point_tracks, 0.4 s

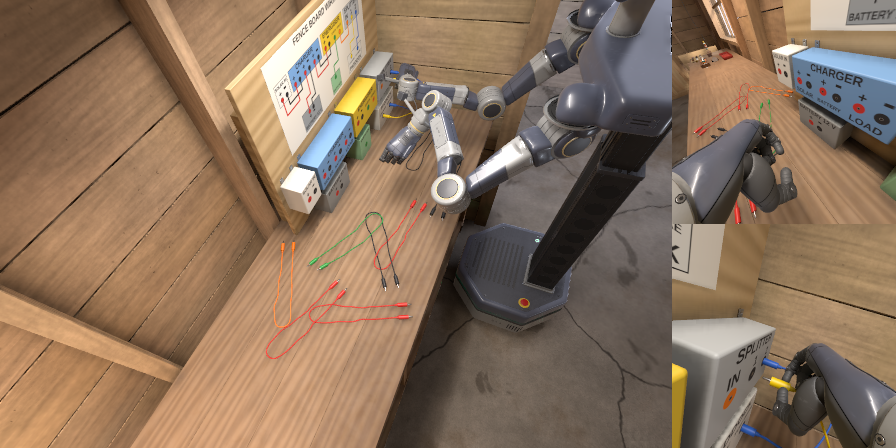R 259 -592 1431, -7 -1 100, 30 -95 1, 1, tips 18 35 106, 19 56 108, 6 45 63, -10 43 56, -22 42 51. L 183 -236 1205, -17 30 94, 68 -66 33, 11, tips 17 -29 106, 18 -66 108, 6 -44 74, -10 -40 66, -21 -39 60. Base. Camera 1047, -16 -57 -81
0: (405.5, 67.4, 1.311)
1: (396.9, 82.4, 1.431)
2: (398.4, 77.6, 1.431)
3: (0.018, 0.035, 0.106)
4: (0.019, 0.056, 0.108)
5: (0.006, 0.045, 0.063)
6: (-0.010, 0.043, 0.056)
7: (-0.022, 0.042, 0.051)
10: (399.3, 137.0, 1.092)
11: (390.3, 152.8, 1.210)
12: (384.8, 158.0, 1.200)
13: (0.017, -0.029, 0.106)
14: (0.018, -0.066, 0.108)
15: (0.006, -0.044, 0.074)
16: (-0.010, -0.040, 0.066)
17: (-0.021, -0.039, 0.060)
base: (0.000, 0.000, 0.000)

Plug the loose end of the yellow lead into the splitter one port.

0: (404.3, 67.6, 1.314)
1: (395.7, 82.6, 1.434)
2: (397.2, 78.0, 1.434)
3: (0.019, 0.040, 0.104)
4: (0.019, 0.051, 0.106)
6: (-0.010, 0.042, 0.056)
7: (-0.021, 0.042, 0.051)
10: (399.3, 137.0, 1.092)
11: (390.3, 152.8, 1.210)
12: (384.7, 158.1, 1.200)
16: (-0.010, -0.040, 0.065)
